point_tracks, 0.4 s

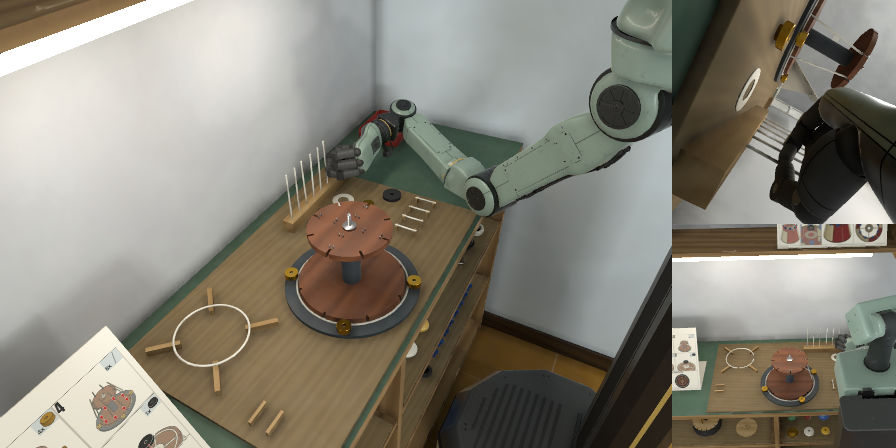R -32 -146 1266, -97 23 9, 8 63 -77, 0, tips 22 47 128, 25 64 131, 8 53 79, -14 50 71. Base. Camera 779, -5 -77 -63
0: (368.5, 154.6, 1.256)
1: (322.4, 163.8, 1.274)
2: (322.9, 168.0, 1.259)
3: (0.022, 0.047, 0.128)
4: (0.025, 0.064, 0.131)
5: (0.008, 0.053, 0.079)
6: (-0.014, 0.050, 0.071)
base: (0.000, 0.000, 0.000)

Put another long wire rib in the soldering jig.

0: (369.2, 147.5, 1.242)
1: (322.6, 156.9, 1.260)
2: (323.0, 161.1, 1.245)
3: (0.023, 0.052, 0.126)
4: (0.026, 0.059, 0.128)
5: (0.009, 0.053, 0.077)
6: (-0.014, 0.050, 0.069)
